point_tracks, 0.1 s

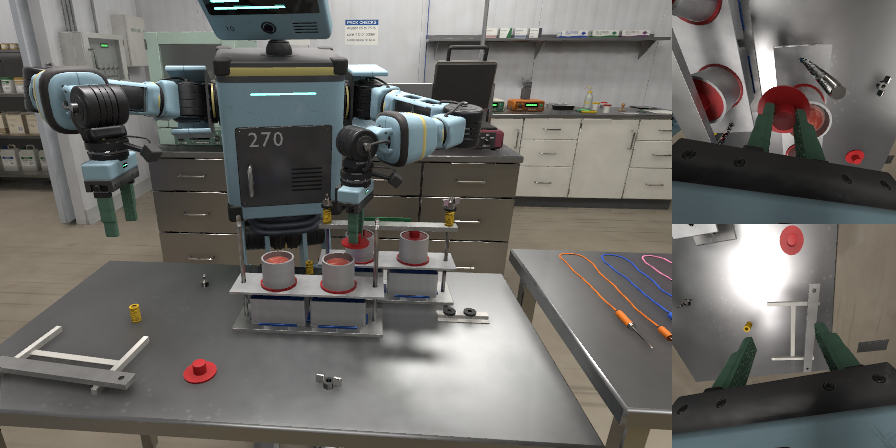R -396 -4 813, 0 94 35, 3 35 -94, 71. L 45 26 997, 1 93 36, -36 34 -87, 24. Base. Camera 587, 0 -94 -35
0: (108.8, 156.7, 0.771)
1: (131.0, 212.8, 0.856)
2: (109.7, 230.0, 0.770)
10: (355.3, 183.1, 0.954)
11: (351.6, 237.8, 0.978)
12: (357.8, 230.9, 1.016)
base: (0.000, 0.000, 0.000)

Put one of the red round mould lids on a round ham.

0: (108.8, 156.3, 0.771)
1: (131.0, 212.5, 0.856)
2: (109.7, 229.6, 0.770)
10: (342.4, 189.5, 0.938)
11: (340.6, 243.0, 0.971)
12: (343.7, 239.7, 0.989)
